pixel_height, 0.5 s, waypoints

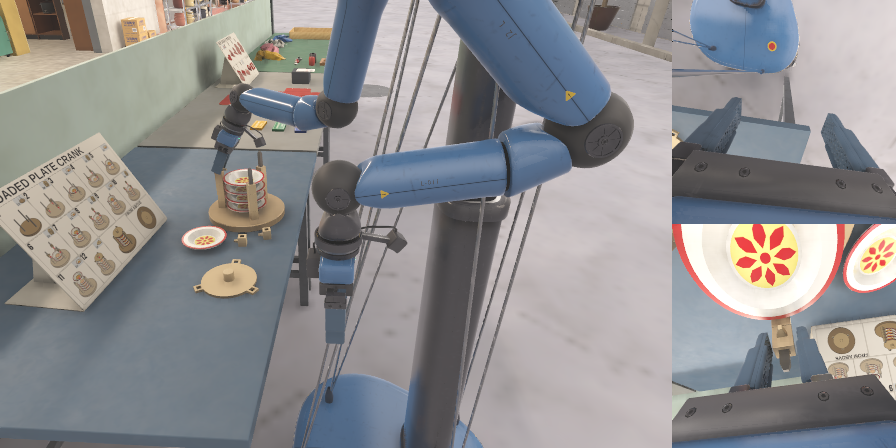R -337 526 1239, -41 91 2, -7 0 -100, 31. L 8 491 563, 0 100 0, -6 0 -100, 94. Base. Camera 681, 1 50 87, 100 -1 0

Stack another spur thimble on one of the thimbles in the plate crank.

R218147224503495491504 L336312190 B500500500
